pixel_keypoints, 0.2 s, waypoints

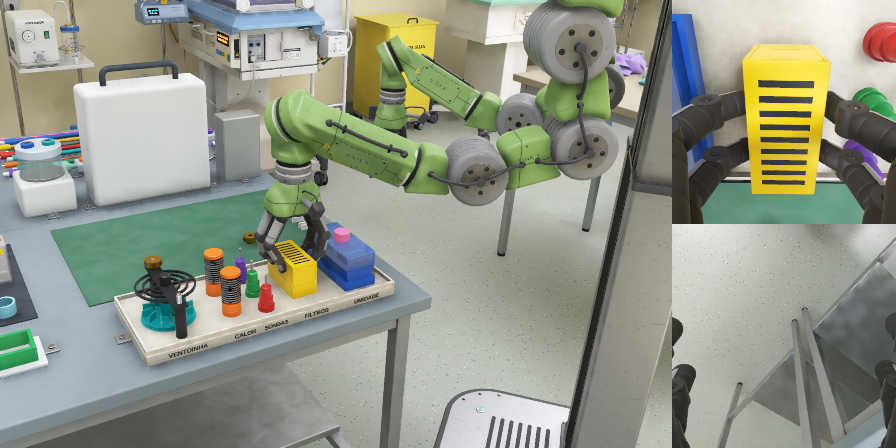R 124 -145 1678, -3 90 43, -33 39 -86, 126, tips 18 -74 147, 18 74 147, -18 74 147, -18 -74 147. L -76 59 1228, -4 90 43, -86 19 -47, 39, tips 19 28 145, 18 -27 145, -18 -27 145, -18 28 146. Base. Camera 650, 3 -90 -43

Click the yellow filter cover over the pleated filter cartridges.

R553335500558394500541423500 L457454499442553501468544498t500501500i500499501m500499501r500501501 B500500500
